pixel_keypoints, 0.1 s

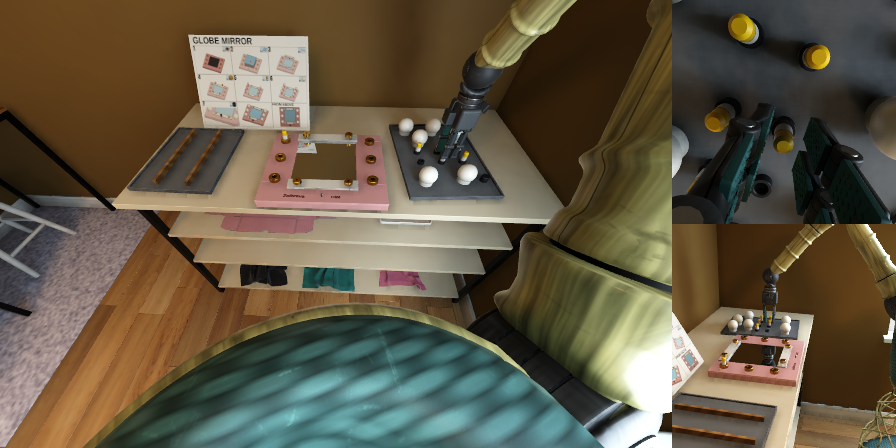R 357 -239 765, 0 61 79, 8 79 -61, 28. Base. Head -19 52. Camera 520, 0 -61 -79

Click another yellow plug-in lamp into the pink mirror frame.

R622343519605388516610402517 B500500500 E500500
